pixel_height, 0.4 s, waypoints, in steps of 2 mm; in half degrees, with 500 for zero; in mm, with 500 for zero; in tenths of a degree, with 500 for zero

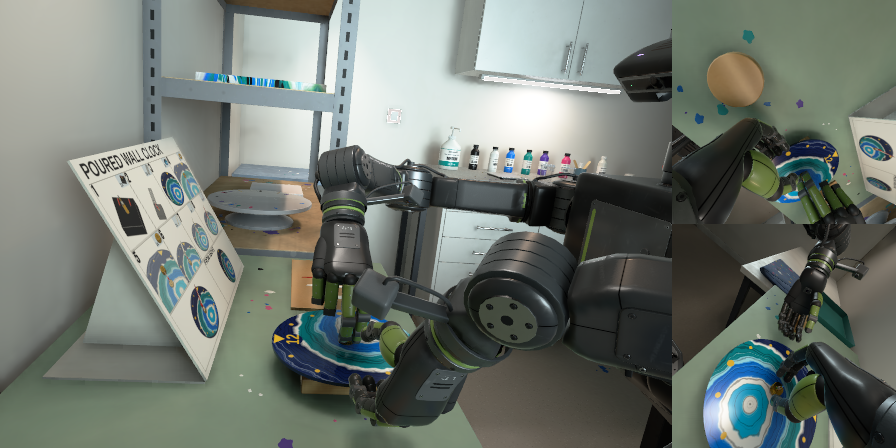R 43 276 560, 0 100 0, 7 0 -100, 26, tips 15 26 124, 23 67 125, 6 67 125, -10 40 66, -21 39 59. L 56 254 442, -33 25 91, 8 -95 29, 35, tips 15 -23 124, 21 -72 125, 4 -74 126, -12 -76 122, -27 -80 110. Base. Camera 1181, 2 24 97, 100 -9 0

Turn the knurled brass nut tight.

R347329449500500500498t500501500i500500500m500499500r500500500l500500500 L365358463500500499499t500500500i500500500m500500500r500500500l500500500 B500500500
